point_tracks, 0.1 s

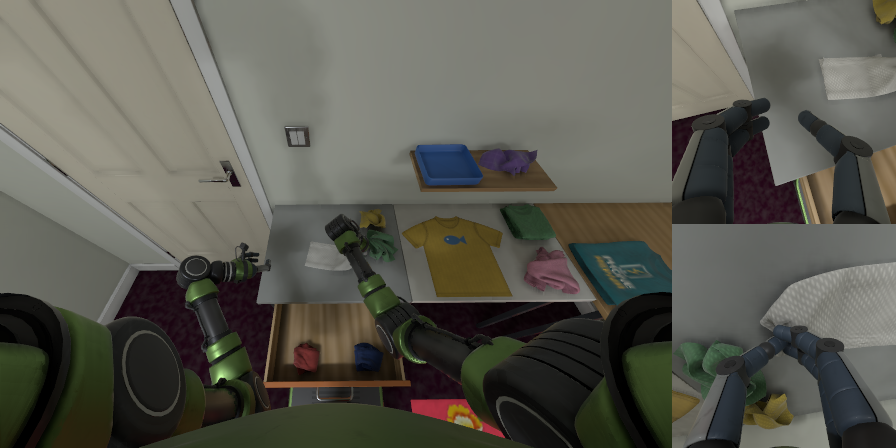R 75 131 934, -3 48 88, -99 -16 5, 0, tips 0 -5 145, 12 -3 144, -12 5 147. L -272 131 815, 22 -9 97, 94 27 -19, 31, tips 0 25 146, 12 -23 146, -12 -23 147. Base. Head 0 55. Camera 1693, 0 -57 -82
0: (356.2, 243.1, 0.828)
1: (355.4, 254.9, 0.933)
2: (350.6, 254.1, 0.934)
3: (0.000, -0.005, 0.145)
4: (0.012, -0.003, 0.144)
5: (-0.012, 0.005, 0.147)
10: (239.4, 268.6, 0.699)
11: (266.5, 261.1, 0.810)
12: (254.1, 256.9, 0.820)
13: (0.000, 0.025, 0.146)
14: (0.012, -0.023, 0.146)
15: (-0.012, -0.023, 0.147)
base: (0.000, 0.000, 0.000)
head: (-0.001, 0.959)

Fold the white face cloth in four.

0: (356.7, 243.5, 0.830)
1: (355.9, 255.5, 0.935)
2: (351.1, 254.7, 0.936)
3: (0.000, 0.024, 0.126)
4: (0.012, -0.020, 0.133)
5: (-0.012, -0.022, 0.132)
10: (239.4, 268.7, 0.698)
11: (266.4, 261.2, 0.810)
12: (254.2, 257.0, 0.820)
14: (0.012, -0.024, 0.146)
15: (-0.012, -0.024, 0.147)
